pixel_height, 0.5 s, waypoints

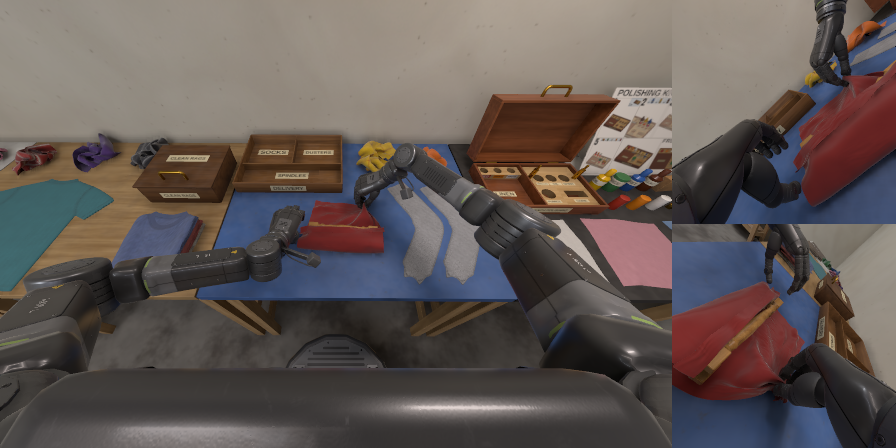R 99 591 498, 0 100 8, -100 0 1, 0, tips 17 44 125, 21 57 125, 3 50 127, -12 47 122, -27 48 110. L -117 569 385, 0 91 42, -19 41 -89, 50, tips 15 -14 124, 21 -79 125, 4 -79 125, -12 -80 122, -28 -82 109. Base. Head 0 54. Camera 624, 0 82 58, 100 0 0

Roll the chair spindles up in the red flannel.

R364204032499500500500t500523490i499490496m501491495r500500500l500500500 L299226049499500500499t500500500i500500500m500500500r500501500l500500500 B500500500
